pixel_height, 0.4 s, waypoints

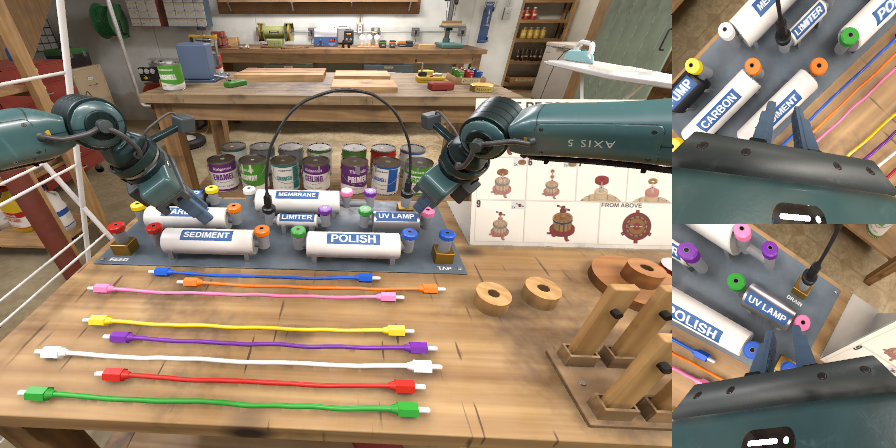R 169 289 519, -14 82 55, 75 -28 60, 24. L -238 286 479, 32 86 41, 52 20 -83, 24. Base. Head 2 33. Camera 403, 0 55 84, 100 0 0

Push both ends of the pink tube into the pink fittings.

R412225097466470460500 L159230099480523545500 B500500500
